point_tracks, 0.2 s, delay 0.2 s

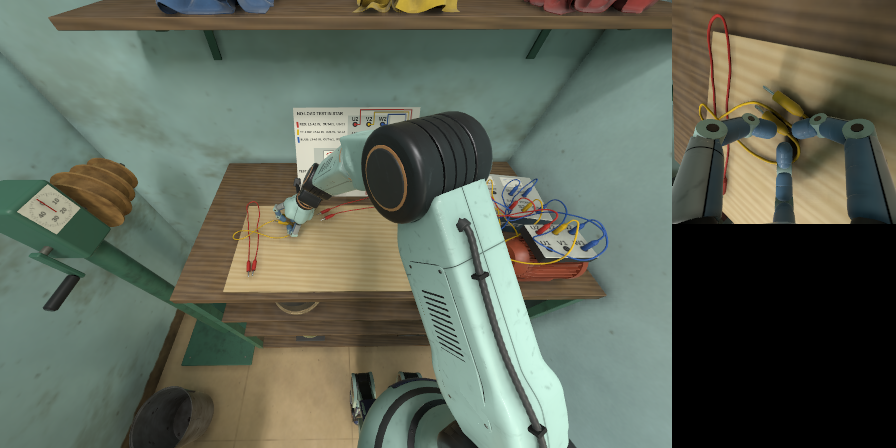R -163 -4 757, -50 41 77, 82 50 27, 19, tips 0 -17 133, 15 9 133, -15 9 133. Base. Camera 1521, 0 -60 -80
0: (300.1, 205.4, 0.665)
1: (281.6, 219.0, 0.751)
2: (291.9, 224.8, 0.762)
3: (0.000, -0.017, 0.133)
4: (0.015, 0.009, 0.133)
5: (-0.015, 0.009, 0.133)
base: (0.000, 0.000, 0.000)

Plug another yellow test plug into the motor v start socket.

0: (300.3, 205.8, 0.666)
1: (281.8, 219.3, 0.753)
2: (292.0, 225.1, 0.763)
4: (0.016, 0.009, 0.133)
5: (-0.016, 0.009, 0.133)
